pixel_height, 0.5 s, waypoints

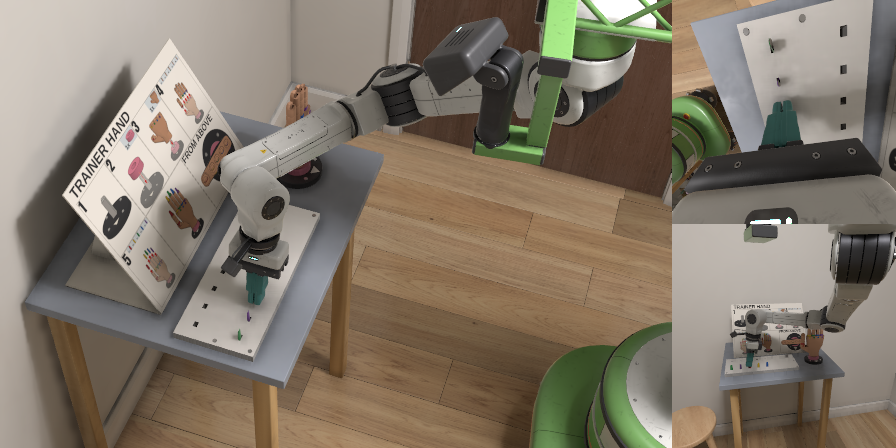R -100 1601 1198, -6 98 -17, -95 0 32, 1. Base. Camera 1641, 2 76 65, 100 -3 0

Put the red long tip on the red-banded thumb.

R256282068500500500499 B500500500
